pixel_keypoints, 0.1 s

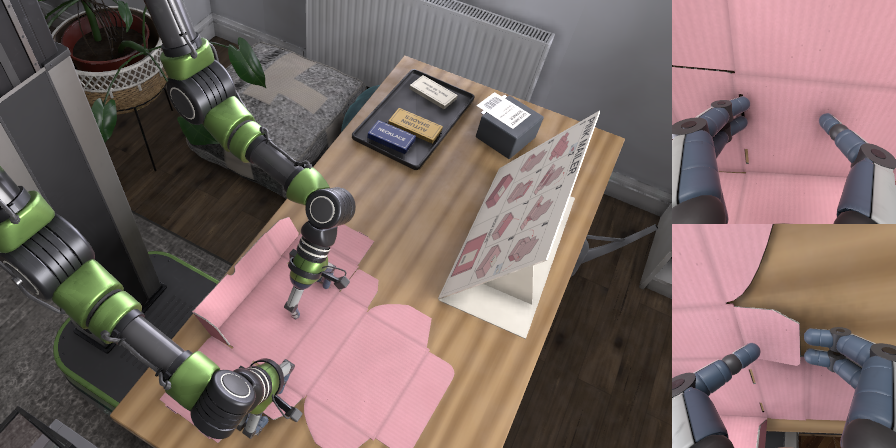R -124 334 1095, 1 54 84, -55 71 -44, 43, tips 0 -33 130, 12 28 130, -12 28 130. L -55 150 1237, -3 60 80, -56 66 -51, 78, tips 0 48 144, 12 -45 146, -12 -48 145. Base. Camera 1900, 3 -60 -80

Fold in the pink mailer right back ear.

R429737518447743517426789515t500500500i500504501m500504501 L471566512461632516484589508t500498501i500502500m500505502 B500500500
